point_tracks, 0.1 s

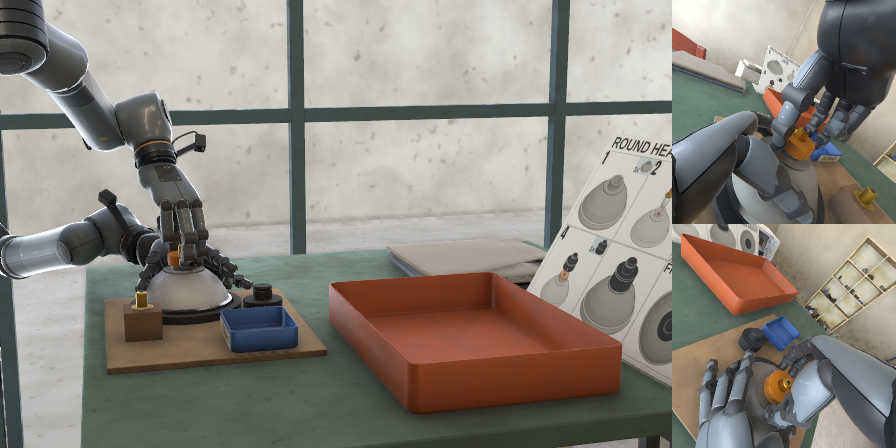R -229 42 1388, 0 98 18, 49 16 -85, 53, tips 17 11 124, 27 81 125, 6 82 124, -13 40 67. L -229 88 1397, 23 56 -80, -97 13 -18, 96, tips 21 16 121, 31 -120 117, 6 -109 123, -22 -144 97. Base. Camera 388, -1 -98 -18
0: (179.6, 171.7, 1.366)
1: (173.8, 246.7, 1.420)
2: (191.1, 255.8, 1.357)
3: (0.017, 0.011, 0.124)
4: (0.027, 0.081, 0.125)
5: (0.006, 0.082, 0.124)
6: (-0.013, 0.040, 0.067)
10: (176.5, 236.4, 1.493)
11: (144.7, 287.1, 1.386)
12: (221.9, 276.1, 1.407)
13: (0.021, 0.016, 0.121)
14: (0.031, -0.120, 0.117)
15: (0.006, -0.109, 0.123)
16: (-0.022, -0.144, 0.097)
base: (0.000, 0.000, 0.000)

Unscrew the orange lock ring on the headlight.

0: (180.2, 172.3, 1.366)
1: (175.0, 247.7, 1.416)
2: (191.2, 255.8, 1.360)
3: (0.017, 0.016, 0.124)
4: (0.027, 0.076, 0.125)
5: (0.006, 0.077, 0.124)
10: (177.5, 240.2, 1.494)
11: (145.3, 291.1, 1.388)
12: (222.5, 281.1, 1.409)
13: (0.017, 0.006, 0.124)
15: (0.006, -0.096, 0.125)
